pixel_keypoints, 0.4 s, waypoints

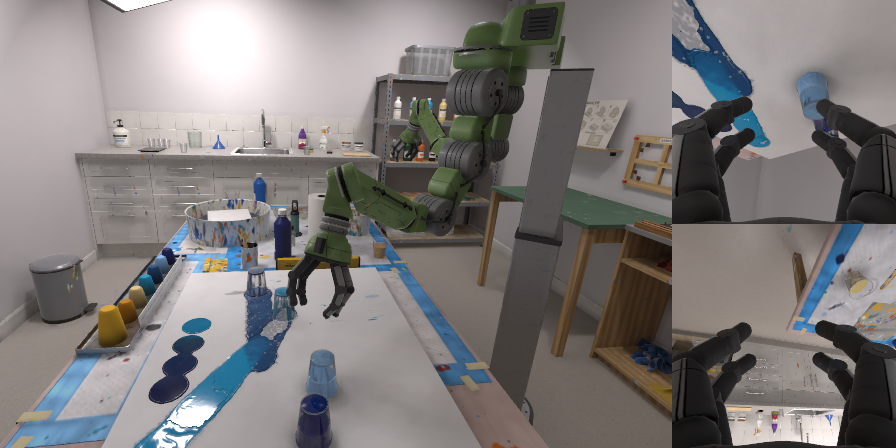R 326 -328 1789, -21 74 64, -91 10 -41, 61, tips 18 -39 146, 18 39 147, -18 39 147, -18 -39 147. L -42 163 735, -24 97 -5, 86 19 -47, 62, tips 18 39 146, 18 -39 147, -18 -39 147, -18 39 147. Base. Camera 559, 3 -95 -31

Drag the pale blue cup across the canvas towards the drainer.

R573366500i500500500m500500500r500500500 L502566450512666450469650439i500500500m500500500r500500500 B500500500
